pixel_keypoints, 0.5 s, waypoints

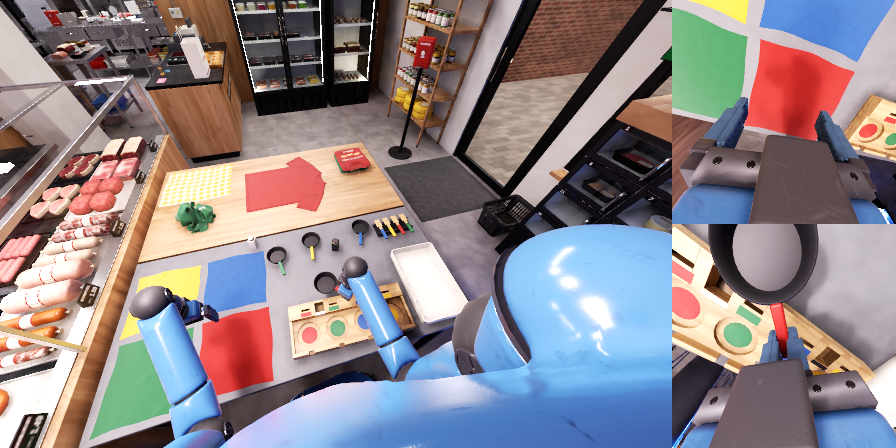R 42 270 862, -7 60 80, 50 -67 55, 13. L -430 309 698, -3 58 82, 93 -28 24, 94. Base. Camera 936, 0 -64 -77

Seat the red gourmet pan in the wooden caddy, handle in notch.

R488651369485662395491659381 B500500500
